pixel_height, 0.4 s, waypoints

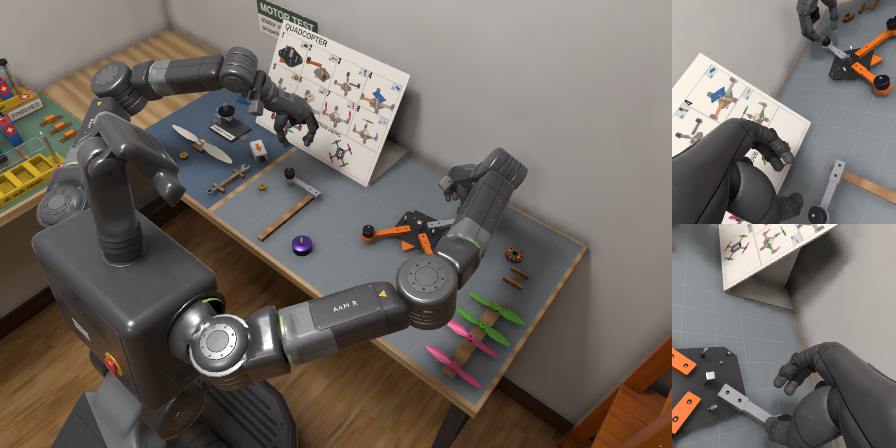R 276 849 792, 1 100 1, -21 0 98, 32, tips 15 23 124, 24 70 125, 7 70 125, -10 40 66, -22 40 59. L -96 769 922, 0 100 0, -97 0 -23, 32, tips 15 -23 125, 24 -70 125, 6 -70 126, -10 -41 66, -22 -39 60. Base. Camera 935, 0 76 65, 100 0 0

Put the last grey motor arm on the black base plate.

R459186141499500501500t500500500i500500500m500500500r500500499l501499501 L295140166500500500499t500499499i500500500m499500499r500500500l500500500 B500500500
